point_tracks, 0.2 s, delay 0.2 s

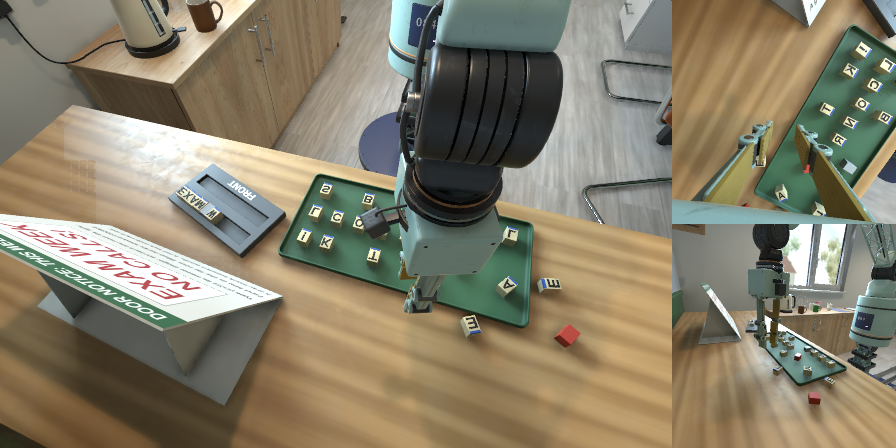R 122 98 543, 4 55 83, -3 -83 55, 44. Camera 592, -5 -56 -83
0: (425.8, 247.9, 0.443)
1: (415.4, 304.8, 0.526)
2: (409.2, 266.9, 0.561)

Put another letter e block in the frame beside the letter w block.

0: (497.2, 277.9, 0.424)
1: (478.8, 332.4, 0.505)
2: (461.9, 292.2, 0.541)
